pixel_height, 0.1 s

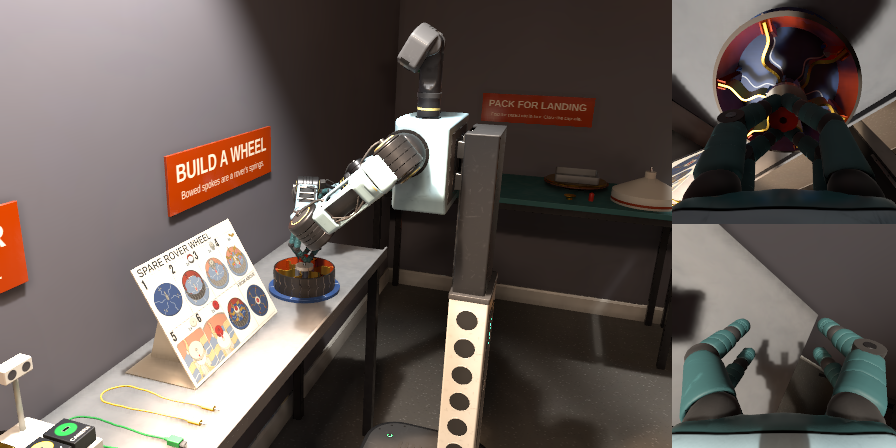R -39 595 2018, -59 74 32, -15 -49 86, 69, tips 19 -43 131, 19 43 131, -19 43 131, -19 -43 131. L -85 655 1730, -4 100 -1, 90 4 43, 0, tips 20 4 131, 19 -9 132, -19 -5 130, -19 6 131. Base. Camera 762, 1 30 95, 100 -2 0

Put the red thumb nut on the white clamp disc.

R321211166500500500501t500500500i500499500m500500500r500500500 L304258099500500500500t498489495i500519491m500514493r500484492 B500500500
